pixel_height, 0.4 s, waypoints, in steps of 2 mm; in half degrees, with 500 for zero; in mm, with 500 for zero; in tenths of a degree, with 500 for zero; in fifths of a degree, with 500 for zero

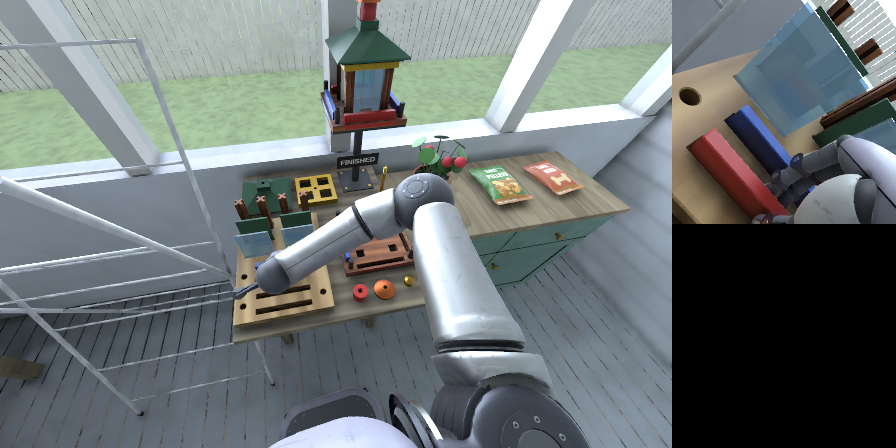R -146 601 312, 0 100 0, -19 0 98, 9, tips 12 27 105, 20 49 106, 6 49 106, -8 34 56. Base. Head -15 51. Camera 1440, 0 78 63, 100 0 0

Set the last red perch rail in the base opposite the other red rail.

R281273421500500500491t502520493i498491496m499494496r500500497 B500500500
